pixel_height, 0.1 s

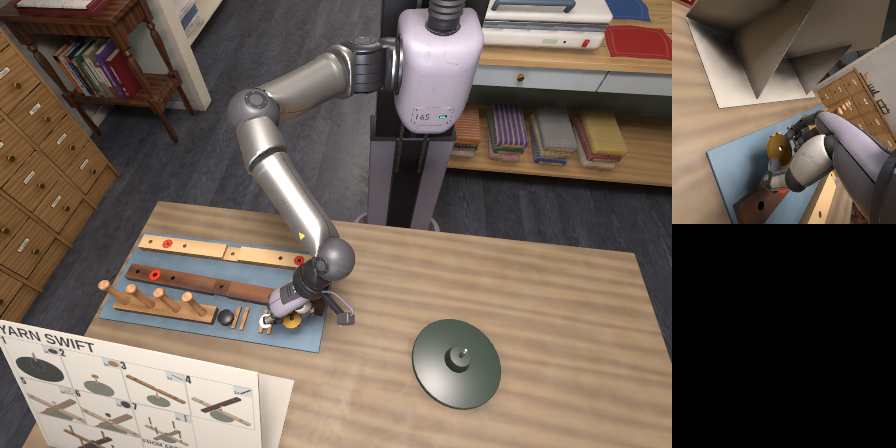R -118 684 242, 0 100 -1, -97 0 -24, 20, tips 14 16 91, 14 61 91, 5 38 53, -9 35 47. Base. Camera 756, -4 83 56, 100 5 0

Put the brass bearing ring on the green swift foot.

R297308139500492500485t500512496i502487495m500500500r500500501 B500500500
